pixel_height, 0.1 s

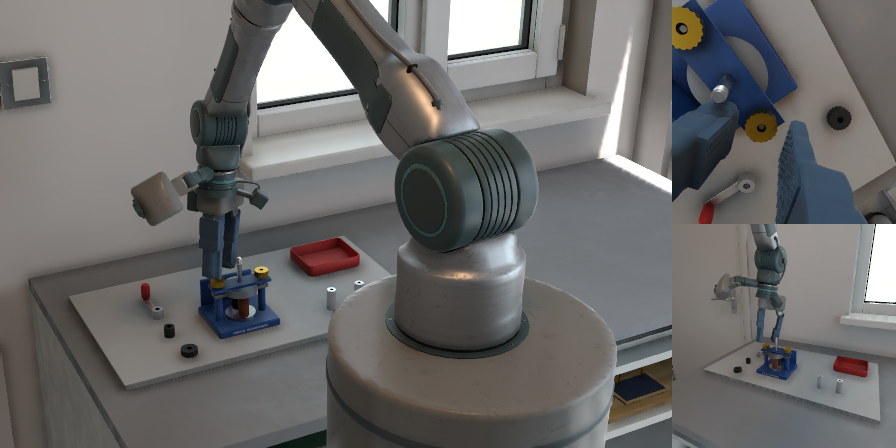R -191 849 1614, -5 99 -13, -37 -14 -92, 32. Base. Camera 977, 1 43 90, 100 -1 0

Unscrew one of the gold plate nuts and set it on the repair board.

R213275117500500500500 B500500500
